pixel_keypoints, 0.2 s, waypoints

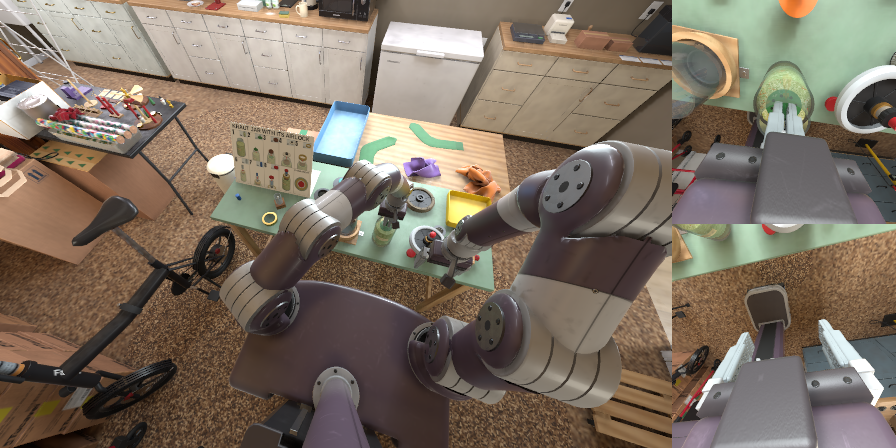R 294 129 667, 0 50 87, 96 24 -13, 94. L 210 -6 915, 1 50 87, 96 23 -14, 7. Base. Camera 937, 0 -50 -86

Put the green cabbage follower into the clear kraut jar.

R615540500 L556471501554498500545495502 B500500500
